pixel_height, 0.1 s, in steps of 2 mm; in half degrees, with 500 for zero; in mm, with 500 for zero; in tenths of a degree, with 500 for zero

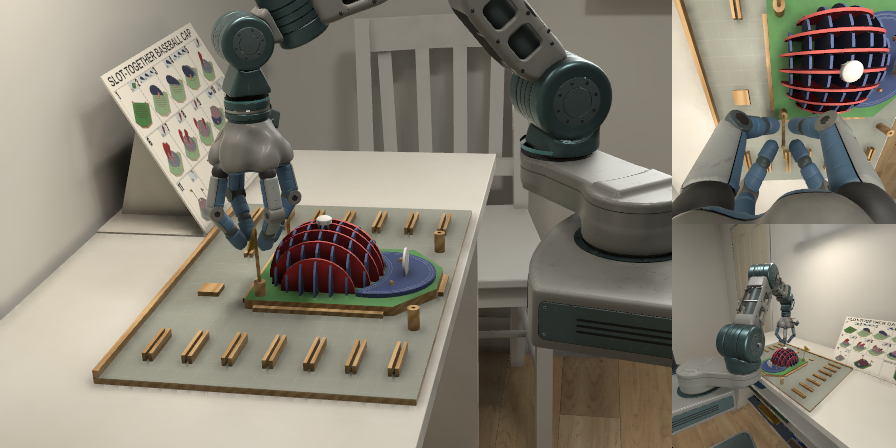R -134 553 1402, 0 100 -4, 51 -4 -86, 26, tips 0 -21 157, 21 0 157, 0 23 157, -24 0 157. Base. Camera 1426, -2 36 93, 100 5 0

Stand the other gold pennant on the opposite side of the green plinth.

R255232437500500500503t500498501i503500500m500500501r500500501 B500500500
